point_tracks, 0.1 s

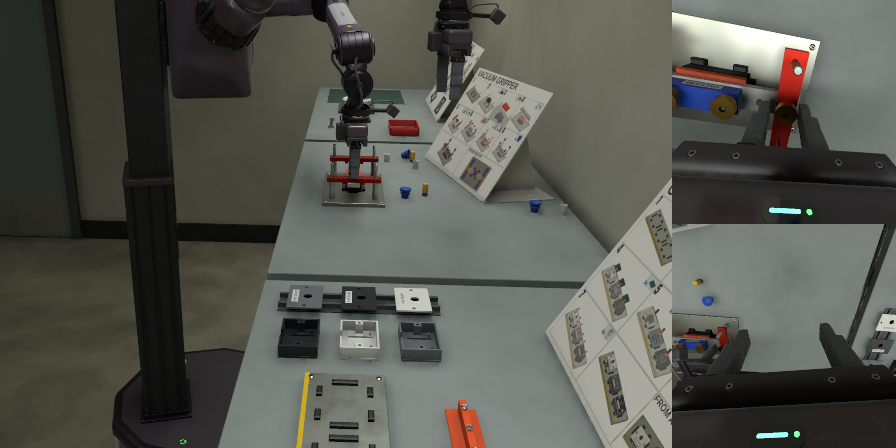R 225 -270 1371, -2 93 36, 14 36 -92, 79. L 43 -126 1619, -2 93 36, 6 36 -93, 31. Base. Camera 1390, 2 -93 -36
0: (451.8, 27.1, 1.329)
1: (440.0, 84.8, 1.417)
2: (454.5, 93.4, 1.326)
10: (354.8, 120.0, 1.576)
11: (354.1, 173.1, 1.595)
12: (352.3, 166.9, 1.643)
base: (0.000, 0.000, 0.000)

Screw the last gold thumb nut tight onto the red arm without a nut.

0: (451.9, 27.3, 1.329)
1: (440.1, 85.0, 1.417)
2: (454.6, 93.6, 1.326)
10: (354.5, 120.3, 1.577)
11: (358.6, 173.0, 1.599)
12: (347.3, 167.5, 1.640)
